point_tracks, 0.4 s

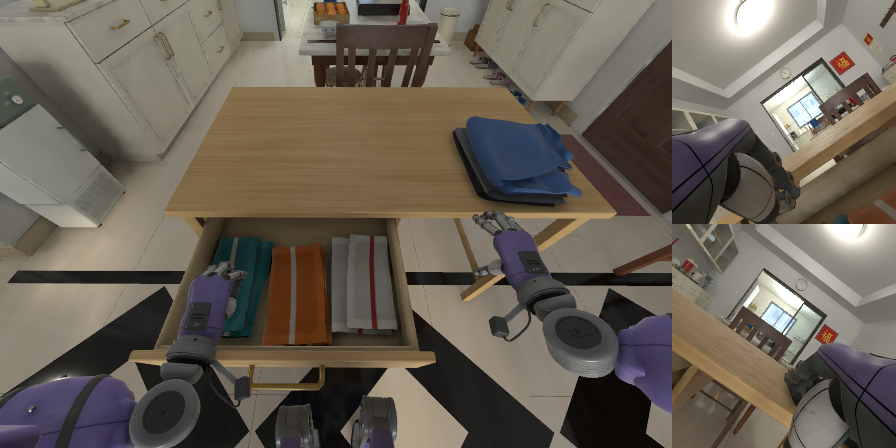R 309 45 501, 1 -4 100, 0 -100 -4, 96, tips 15 -12 123, 21 105 124, 4 106 125, -12 107 122. L -198 108 473, 0 -17 99, -1 99 17, 0, tips 15 -45 123, 23 -50 125, 4 -50 124, -13 -51 122. Base. Head 0 54. Camera 1214, 0 -58 -81
0: (523.5, 253.7, 0.381)
1: (478.0, 270.7, 0.504)
2: (479.5, 217.0, 0.499)
3: (0.015, -0.012, 0.123)
4: (0.021, 0.105, 0.124)
5: (0.004, 0.106, 0.125)
6: (-0.012, 0.107, 0.122)
10: (204.8, 307.3, 0.355)
11: (237.9, 281.0, 0.475)
12: (237.3, 271.7, 0.472)
13: (0.015, -0.045, 0.123)
14: (0.023, -0.050, 0.125)
15: (0.004, -0.050, 0.124)
16: (-0.013, -0.051, 0.122)
base: (0.000, 0.000, 0.000)
head: (0.000, 0.951)

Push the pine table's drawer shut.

0: (523.6, 253.8, 0.381)
1: (478.0, 270.8, 0.503)
2: (479.5, 217.0, 0.498)
3: (0.015, -0.011, 0.123)
5: (0.004, 0.105, 0.125)
10: (204.9, 307.3, 0.355)
11: (237.9, 281.0, 0.475)
12: (237.3, 271.7, 0.472)
13: (0.015, -0.049, 0.120)
14: (0.021, -0.046, 0.124)
15: (0.004, -0.049, 0.124)
base: (-0.057, 0.000, 0.000)
